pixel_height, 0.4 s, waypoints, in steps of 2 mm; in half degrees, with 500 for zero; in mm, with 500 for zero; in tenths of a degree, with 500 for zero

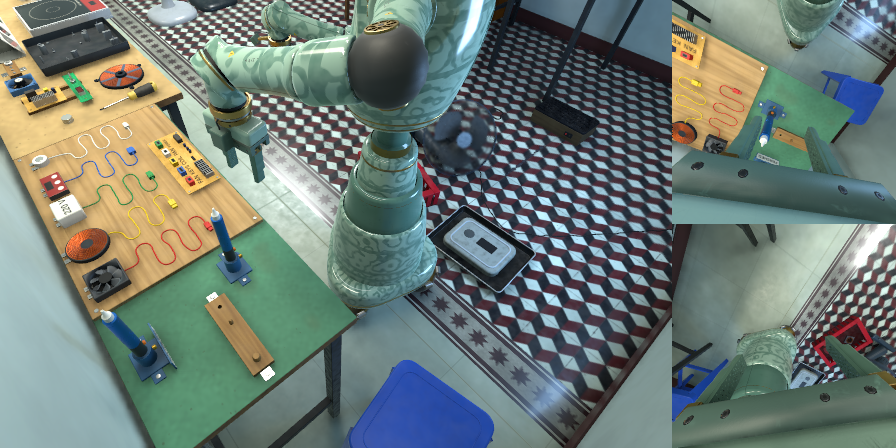R -170 752 1207, 0 100 0, 8 0 100, 110. L -176 544 577, 0 100 0, 81 0 -59, 60. Base. Camera 1625, 0 78 63, 100 0 0

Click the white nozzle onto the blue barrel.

done
